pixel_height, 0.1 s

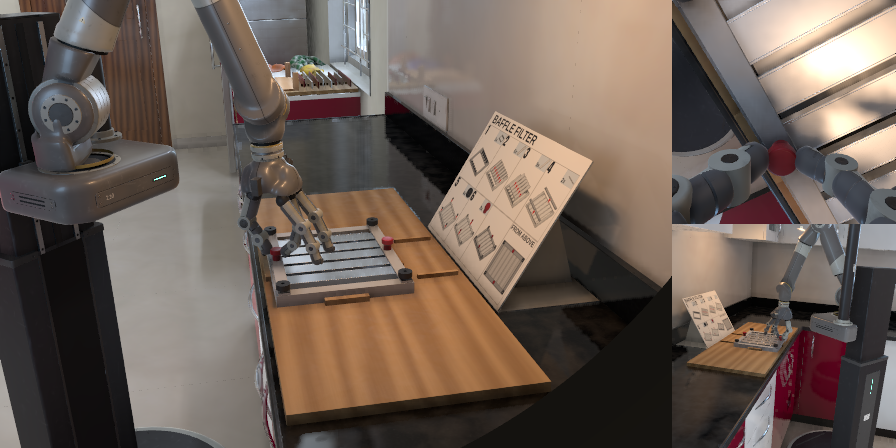R -130 512 1231, 4 100 -2, 94 -4 -34, 17, tips 0 -23 175, 30 96 176, 0 18 178, -30 95 176. Base. Camera 586, -1 36 93, 100 3 0

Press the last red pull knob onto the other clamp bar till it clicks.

R276244075500500500504t500497500i500500500m500503500r500500500 B500500500
